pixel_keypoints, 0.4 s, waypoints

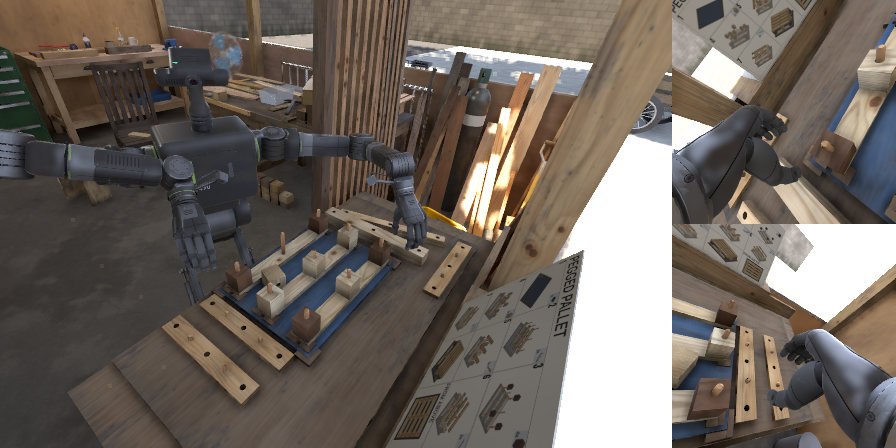R -309 84 777, 10 92 37, 47 29 -84, 58, tips 15 10 124, 21 83 126, 4 84 125, -12 84 122, -27 86 109. L 203 45 984, -7 81 58, -40 -55 73, 60, tips 15 -9 125, 21 -84 126, 4 -85 125, -12 -85 122, -28 -87 109. Base. Camera 726, 5 -81 -58

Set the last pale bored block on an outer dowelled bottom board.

R378476554383542519401546551t500500500i500500500m500500499r500500500l500500500 L621499532601537518622552542t500500500i500500500m500500500r500500500l500500500 B500500500
